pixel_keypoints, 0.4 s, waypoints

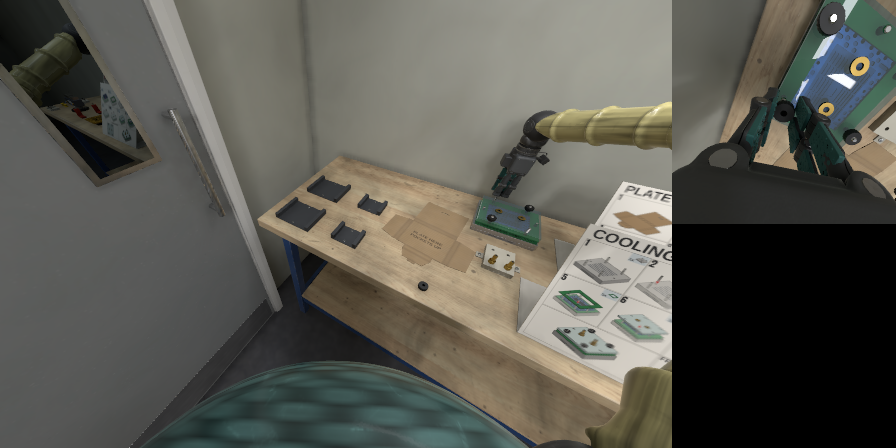R 617 -129 834, 0 71 70, -37 65 -66, 24. Base. Camera 596, 0 -72 -70

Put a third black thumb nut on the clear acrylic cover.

R681406507663447497663452516 B500500500
